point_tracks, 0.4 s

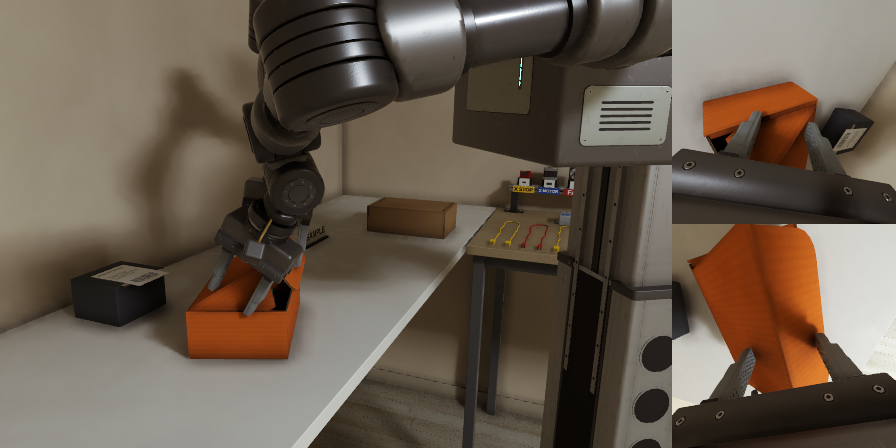R -105 51 879, -16 96 23, 99 16 2, 76. L -152 104 791, -46 78 43, -83 -55 12, 55. Base. Camera 1191, 0 -97 -23
0: (280.8, 182.8, 0.852)
1: (242.2, 249.4, 0.878)
2: (299.8, 258.5, 0.881)
10: (265.2, 230.0, 0.740)
11: (212.6, 278.7, 0.796)
12: (253.2, 307.1, 0.787)
base: (0.000, 0.000, 0.000)

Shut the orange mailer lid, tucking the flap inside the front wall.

0: (257.9, 190.3, 0.854)
1: (227.6, 260.2, 0.882)
2: (285.2, 263.4, 0.882)
10: (264.4, 234.4, 0.741)
11: (211.7, 282.9, 0.797)
12: (253.0, 311.7, 0.787)
